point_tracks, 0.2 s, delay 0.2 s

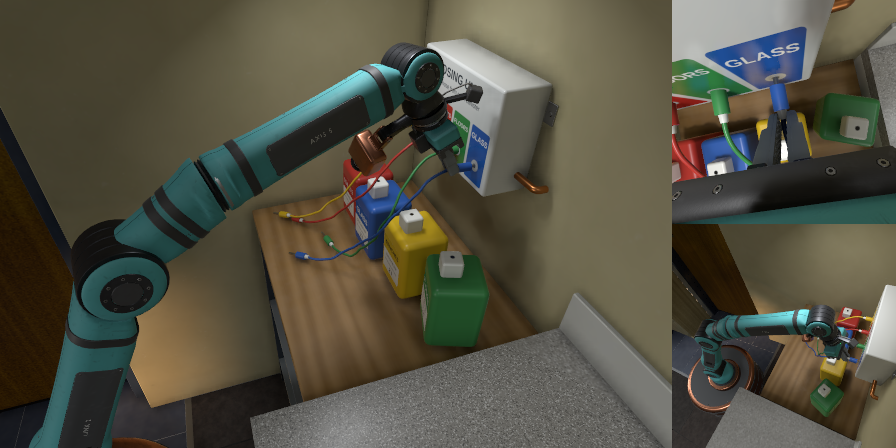R 225 -113 889, 45 61 65, 29 59 -76, 8. Camera 1630, -2 -79 -61
0: (430.1, 119.1, 0.811)
1: (446.0, 162.0, 0.900)
2: (453.0, 169.1, 0.878)

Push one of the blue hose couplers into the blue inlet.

0: (439.4, 120.3, 0.818)
1: (456.3, 162.9, 0.903)
2: (461.4, 167.9, 0.888)
